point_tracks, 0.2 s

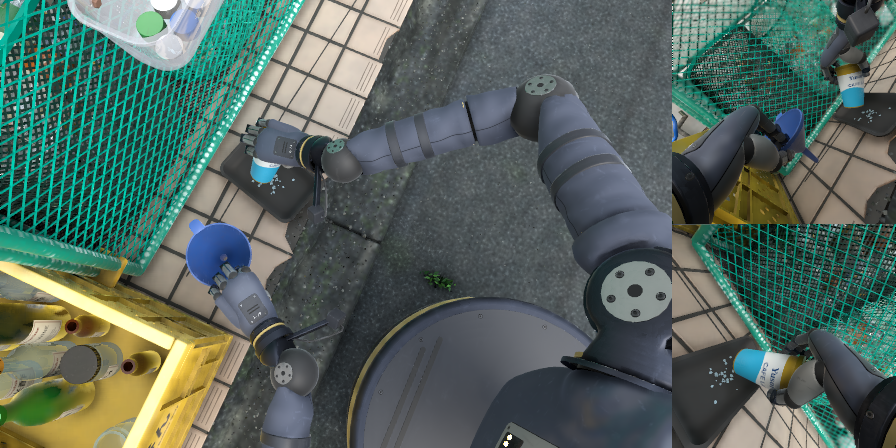R -129 -147 975, -20 -18 96, -95 -20 -23, 57, tips 15 10 124, 21 81 125, 4 83 125, -13 82 121, -27 79 109. L -175 90 875, -41 -22 88, 42 82 40, 1, tips 15 -35 125, 20 -51 126, 4 -51 124, -13 -49 122, -28 -51 109. Camera 1058, 0 -19 -98
0: (274.9, 151.9, 0.860)
1: (288.9, 153.9, 0.984)
2: (250.9, 144.8, 0.966)
3: (0.015, 0.010, 0.124)
4: (0.021, 0.081, 0.125)
5: (0.004, 0.083, 0.125)
6: (-0.013, 0.082, 0.121)
7: (-0.027, 0.079, 0.109)
10: (255.2, 296.9, 0.769)
11: (240.0, 278.1, 0.879)
12: (234.0, 268.7, 0.871)
13: (0.015, -0.035, 0.125)
14: (0.020, -0.051, 0.126)
15: (0.004, -0.051, 0.124)
16: (-0.013, -0.049, 0.122)
17: (-0.028, -0.051, 0.109)

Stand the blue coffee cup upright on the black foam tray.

0: (274.1, 161.1, 0.862)
1: (284.8, 153.8, 0.982)
2: (253.3, 150.6, 0.968)
3: (0.015, 0.021, 0.123)
4: (0.021, 0.077, 0.125)
5: (0.004, 0.077, 0.124)
6: (-0.012, 0.080, 0.122)
10: (255.2, 296.9, 0.769)
11: (239.8, 277.8, 0.879)
12: (234.2, 269.1, 0.871)
13: (0.015, -0.049, 0.120)
14: (0.020, -0.049, 0.125)
15: (0.004, -0.052, 0.124)
16: (-0.013, -0.047, 0.121)
